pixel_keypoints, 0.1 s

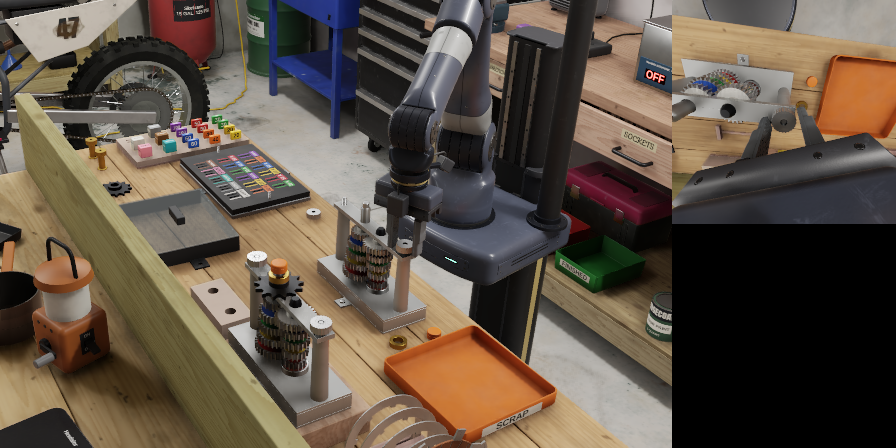R 123 37 1558, -2 87 49, 82 30 -50, 40. Base. Camera 959, 3 -87 -49

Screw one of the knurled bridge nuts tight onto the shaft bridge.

R571439500563526494573532507 B500500500
